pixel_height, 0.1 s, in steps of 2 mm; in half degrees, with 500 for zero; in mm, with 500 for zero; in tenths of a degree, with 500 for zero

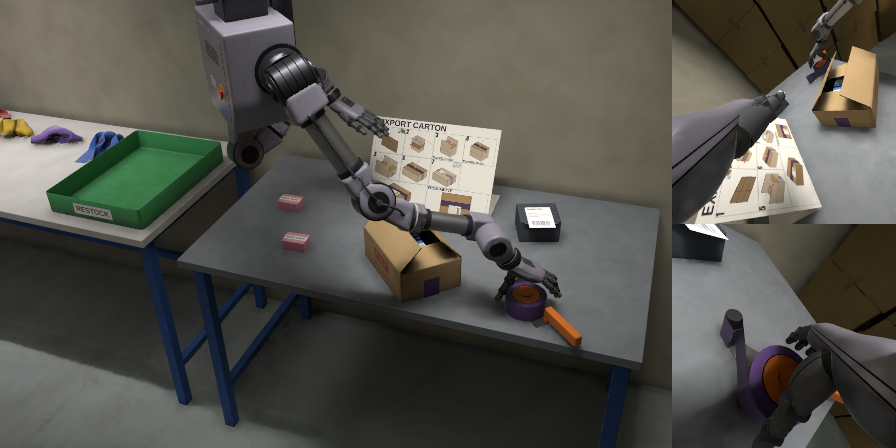R 423 1211 1512, -1 100 0, 98 1 18, 96, tips 15 -26 117, 27 118 117, 5 119 118, -18 120 113, -43 114 94. L -6 983 2032, 10 99 -4, -91 11 40, 29, tips 55 -104 74, 30 -143 97, 5 -153 102, -20 -144 98, -45 -123 84. Base. Camera 2043, -4 54 84, 100 7 0

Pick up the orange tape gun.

R524296411500500500500t500504501i499494504m500494504r500496503l501495504 L354139530t499500500i499500500m500500500r500500500l500500500
